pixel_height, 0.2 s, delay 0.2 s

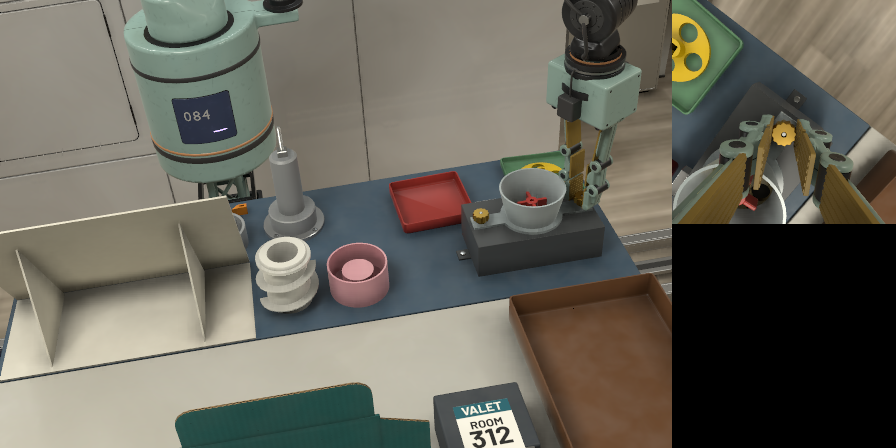R 325 933 1194, 0 100 0, 59 0 -81, 25. Camera 1037, -6 63 78, 99 10 0

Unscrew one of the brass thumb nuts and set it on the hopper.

R582189104500490500515
